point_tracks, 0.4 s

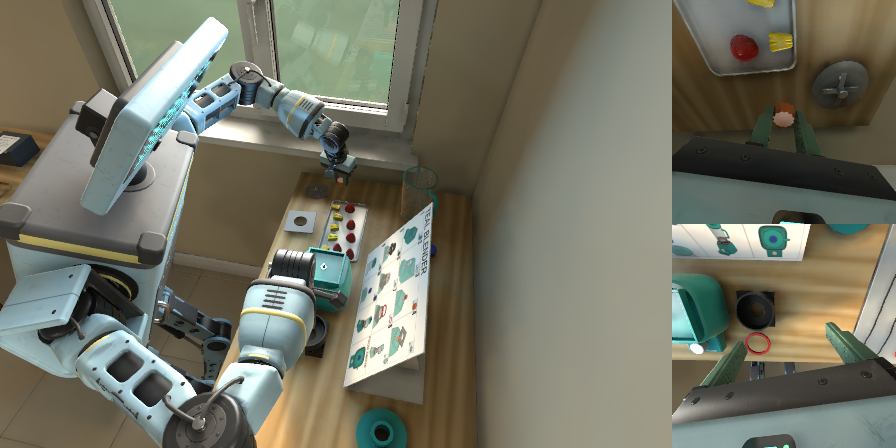R -78 223 891, -1 68 74, 5 74 -68, 110. L 17 -150 1406, 10 53 84, -86 -38 34, 29. Base. Camera 1005, 1 -68 -74
0: (295.9, 295.3, 0.803)
1: (299.5, 299.7, 0.935)
2: (298.8, 353.7, 0.847)
10: (336.4, 156.1, 1.305)
11: (333.9, 177.0, 1.414)
12: (346.1, 181.8, 1.397)
base: (0.000, 0.000, 0.000)

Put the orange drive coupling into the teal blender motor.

0: (295.9, 295.4, 0.803)
1: (299.5, 299.8, 0.935)
2: (298.8, 353.8, 0.847)
10: (332.2, 158.9, 1.216)
11: (333.1, 181.6, 1.323)
12: (341.4, 186.4, 1.308)
